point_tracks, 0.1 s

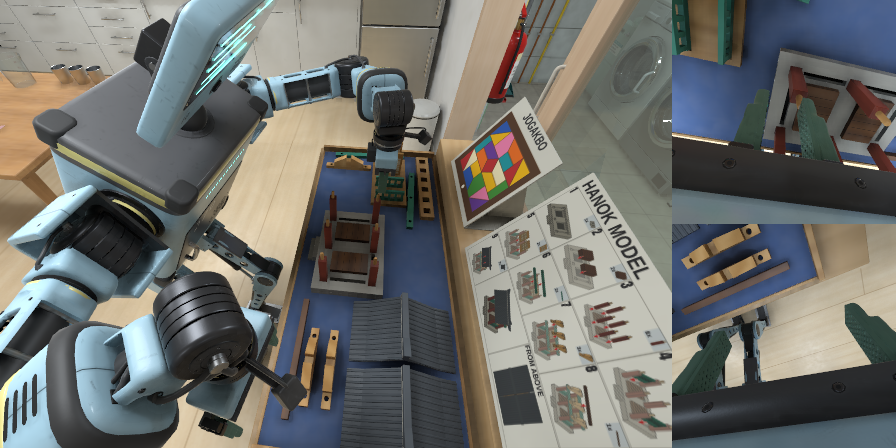R -118 223 437, 1 64 77, -28 74 -62, 110. L 120 -106 794, 1 64 76, -13 76 -64, 29. Base. Camera 1506, -1 -65 -76
0: (229.0, 353.0, 0.345)
1: (270.9, 335.7, 0.477)
2: (230.3, 432.6, 0.397)
10: (386.6, 143.2, 0.702)
11: (380.9, 188.8, 0.778)
12: (381.6, 176.0, 0.810)
base: (0.000, 0.000, 0.000)

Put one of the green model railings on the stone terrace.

0: (229.5, 352.3, 0.345)
1: (271.1, 335.2, 0.477)
2: (230.6, 431.9, 0.397)
10: (392.9, 137.0, 0.734)
11: (386.8, 181.1, 0.811)
12: (387.2, 169.5, 0.841)
